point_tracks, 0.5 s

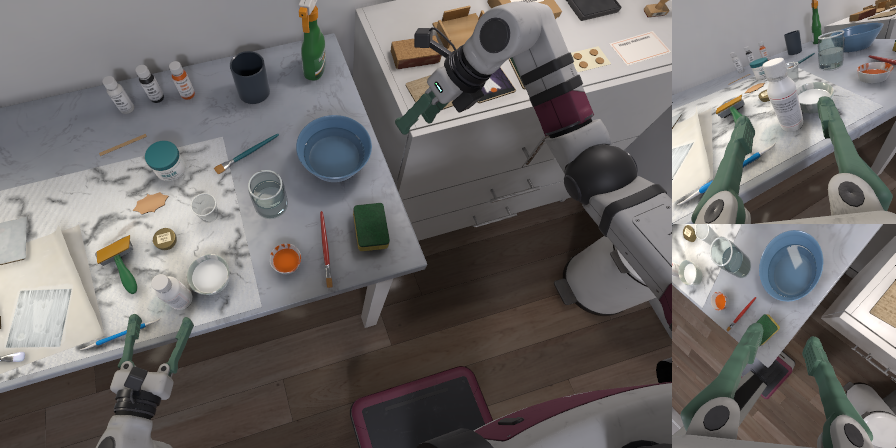R 143 -185 769, -42 35 84, 74 -41 54, 52. L -316 182 794, 6 -82 56, 100 5 -3, 80. Camera 868, -1 -41 -91
0: (461.8, 73.0, 0.668)
1: (403.1, 122.8, 0.749)
2: (429.5, 111.2, 0.788)
10: (138.9, 393.7, 0.726)
11: (187.1, 326.0, 0.792)
12: (132.4, 322.5, 0.795)

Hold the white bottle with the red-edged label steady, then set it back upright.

0: (461.9, 72.9, 0.669)
1: (403.2, 122.7, 0.750)
2: (429.6, 111.1, 0.789)
10: (148.6, 360.3, 0.754)
11: (188.9, 297.2, 0.820)
12: (146.6, 294.8, 0.823)
